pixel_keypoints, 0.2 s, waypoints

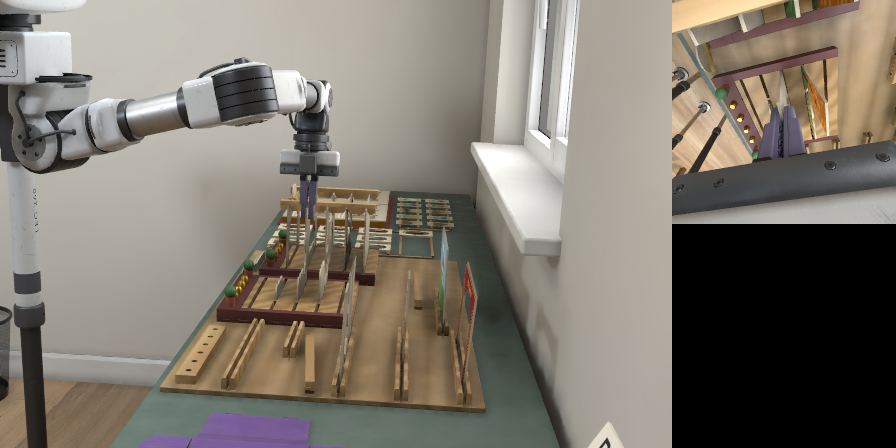R -55 -23 1734, -5 100 9, 100 5 -7, 2. Base. Camera 526, 3 -98 -22

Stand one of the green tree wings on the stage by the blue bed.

R472399488466490494475491495 B500500500
